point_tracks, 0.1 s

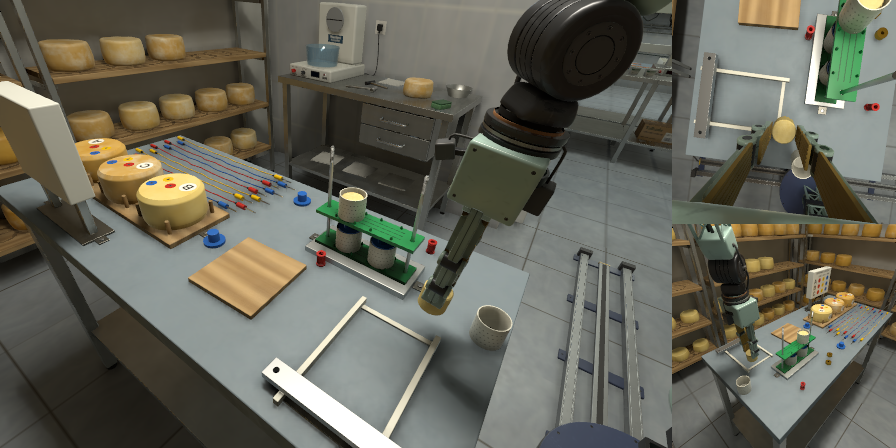R 170 91 533, -17 78 60, 57 -42 71, 47. Base. Camera 496, 6 -82 -56
0: (474.0, 220.5, 0.462)
1: (434.8, 292.3, 0.510)
2: (449.4, 269.5, 0.557)
base: (0.000, 0.000, 0.000)

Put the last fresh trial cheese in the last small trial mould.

0: (508.0, 220.2, 0.464)
1: (471.6, 293.5, 0.511)
2: (482.9, 271.0, 0.556)
